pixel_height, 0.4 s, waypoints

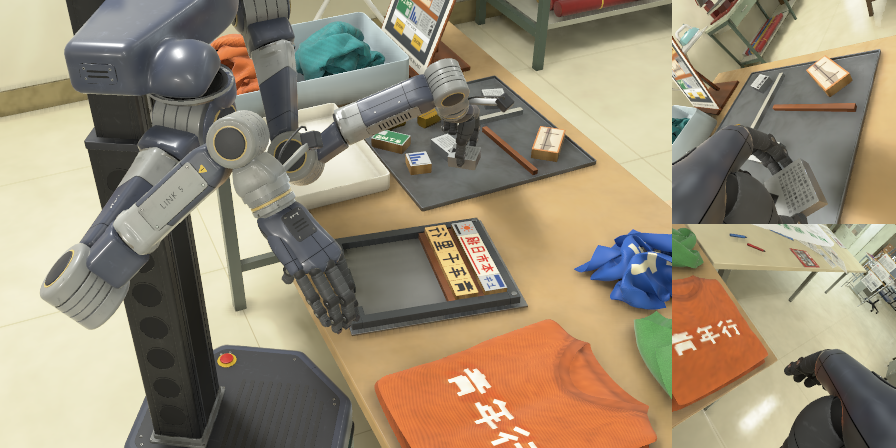R -54 797 910, 0 100 0, 72 0 -69, 96, tips 15 -12 123, 21 106 124, 4 106 125, -13 107 122, -28 104 102. L 219 965 1522, 0 100 0, -33 0 -94, 46, tips 15 -15 125, 24 -76 125, 6 -76 125, -10 -43 56, -22 -41 51. Base. Camera 1063, -2 60 80, 100 4 0

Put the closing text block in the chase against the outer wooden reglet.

R318294266500500500500r500500500 L443179098500470500485t501488498i499505499m500507498r500501500l501501500 B500500500
